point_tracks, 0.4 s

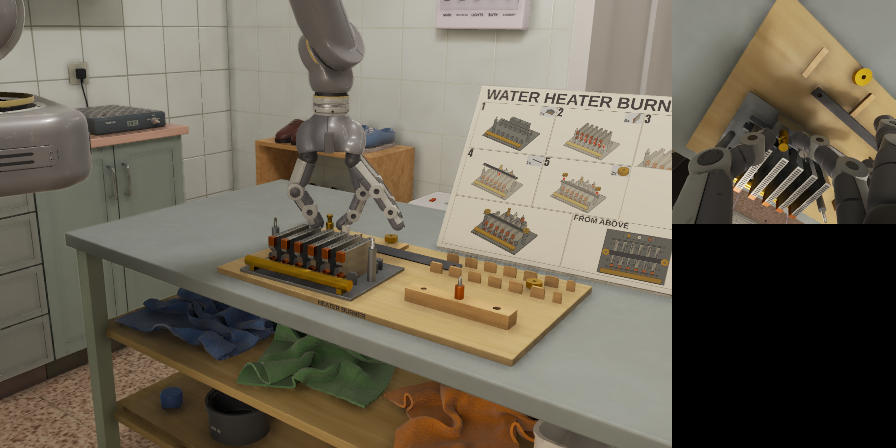R -10 -10 1126, -1 96 27, 100 2 -3, 19, tips 0 -23 176, 30 112 167, 0 20 178, -30 112 167. Base. Camera 389, 1 -96 -28
0: (329.7, 146.0, 1.094)
1: (317.4, 216.7, 1.127)
2: (340.8, 217.1, 1.126)
3: (0.000, -0.023, 0.176)
4: (0.030, 0.112, 0.167)
5: (0.000, 0.020, 0.178)
6: (-0.030, 0.112, 0.167)
base: (0.000, 0.000, 0.000)

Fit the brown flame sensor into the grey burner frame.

0: (330.1, 133.5, 1.088)
1: (317.6, 204.9, 1.121)
2: (341.5, 205.3, 1.120)
4: (0.030, 0.124, 0.157)
5: (0.000, 0.019, 0.178)
6: (-0.030, 0.124, 0.158)
